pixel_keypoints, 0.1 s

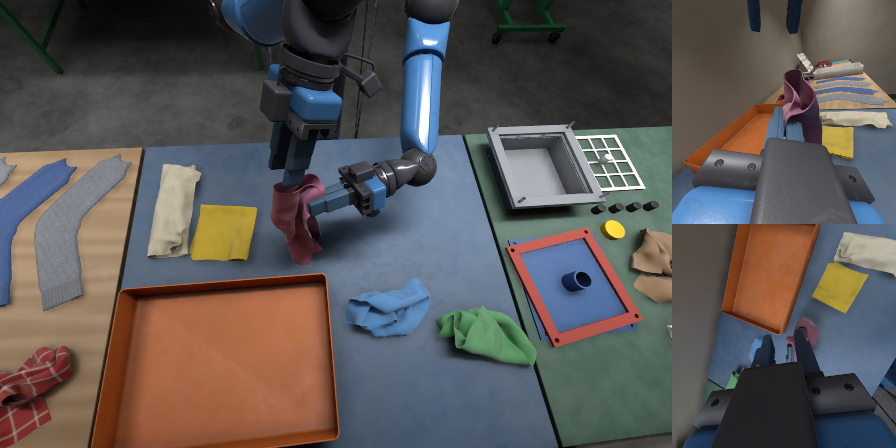R -71 -78 427, -29 73 62, -57 -66 50, 31. L -40 -34 536, -90 35 -27, -44 -62 66, 7. Base. Camera 704, 6 -39 -92

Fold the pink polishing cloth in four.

R459275490452423489432395486 L539431483478458484483469490 B500500500
